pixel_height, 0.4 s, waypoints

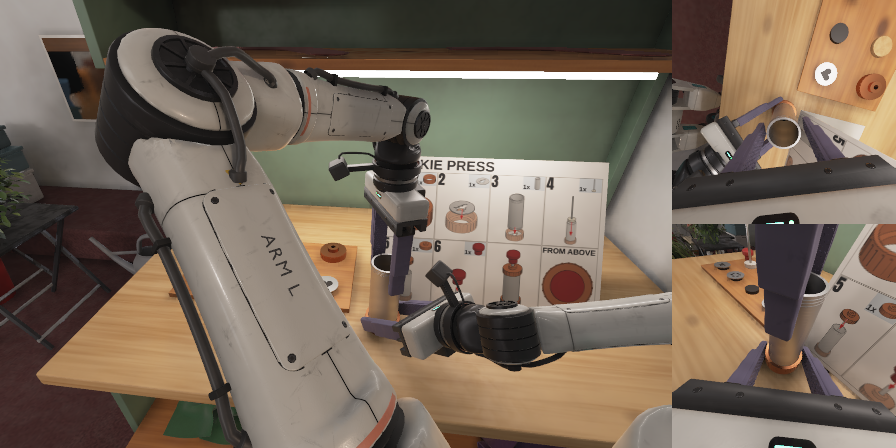R 85 471 452, -46 58 67, 82 0 57, 63. L 84 370 454, 0 100 -1, -27 0 96, 69. Base. Camera 492, 0 51 86, 100 1 0

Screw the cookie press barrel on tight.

R382315021500500500490 L385272123500480500500 B500500500
